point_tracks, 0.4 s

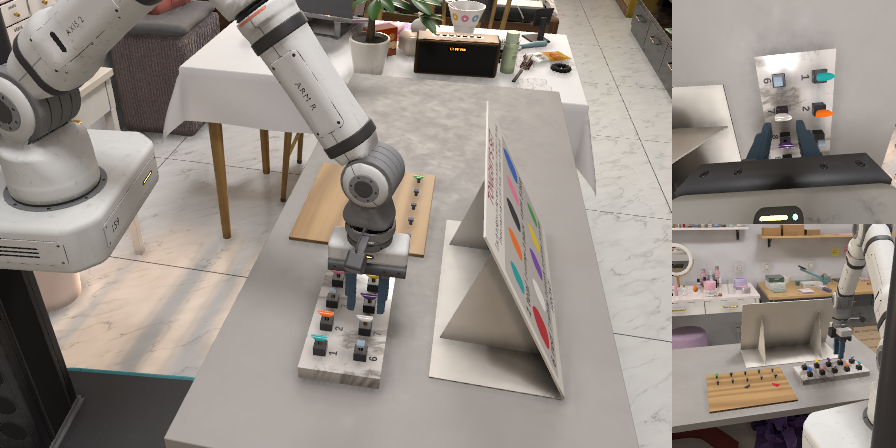R 46 119 922, -1 82 58, -98 -11 14, 34. Base. Camera 699, 1 -82 -57
0: (368.7, 237.6, 0.853)
1: (383.0, 303.6, 0.918)
2: (347.8, 299.1, 0.926)
base: (0.000, 0.000, 0.000)

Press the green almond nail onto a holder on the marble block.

0: (386.6, 188.5, 0.931)
1: (398.7, 252.7, 0.996)
2: (366.1, 248.9, 1.003)
